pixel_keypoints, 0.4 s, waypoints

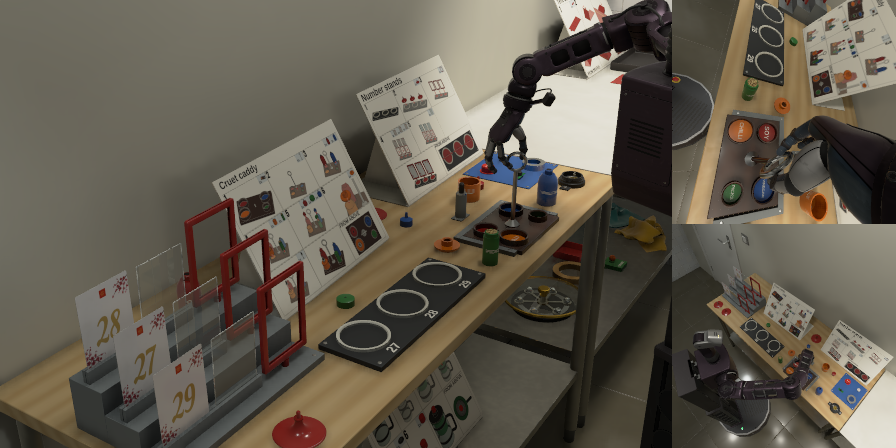R 399 -144 2036, 38 78 51, -86 49 -11, 39, tips 12 21 104, 17 56 105, 3 89 105, -11 90 102, -24 87 86. Base. Camera 926, -2 -90 -43

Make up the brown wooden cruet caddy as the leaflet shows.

R662326520688399490667405511t502500500i500500500m500500500r500500500l500501499 B500500500
